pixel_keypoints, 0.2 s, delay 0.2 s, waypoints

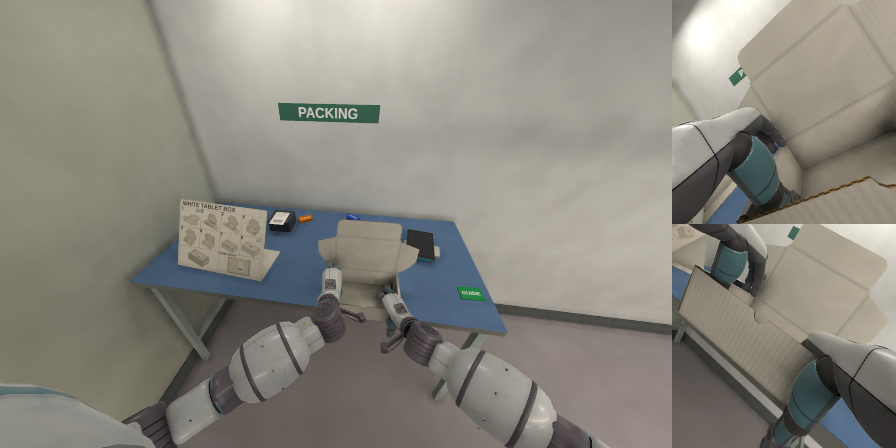R 185 334 844, -5 51 86, -12 -85 51, 119, tips 21 -14 151, 30 126 154, 6 130 154. L -10 229 867, -3 32 95, 5 95 -32, 83, tips 21 -6 154, 30 -110 155, 6 -109 154. Base. Head 17 36. Camera 1551, 0 -82 -58

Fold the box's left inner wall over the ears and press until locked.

R556622518552663509545611511t500500500i499486503m498485501 L500573493500603481500567491t500492500i500501500m500506500 B500500500 E498501
